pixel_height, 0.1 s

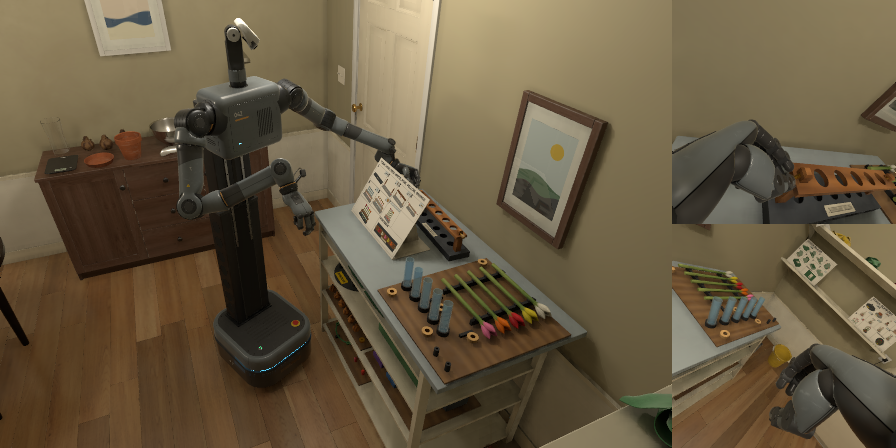R -109 892 1290, -1 100 1, 63 1 -78, 25, tips 17 26 123, 25 67 125, 6 68 125, -13 40 67. L 384 1046 1881, 23 45 -87, -93 -16 -33, 2, tips 17 -37 124, 24 -56 125, 6 -55 125, -13 -40 66. Base. Camera 1186, 0 56 83, 100 0 0

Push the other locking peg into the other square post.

R303227293t500500500i500500500m500501500r500500499 L414184140500500500498t500495500i500505500m500504500r500500501 B500500500
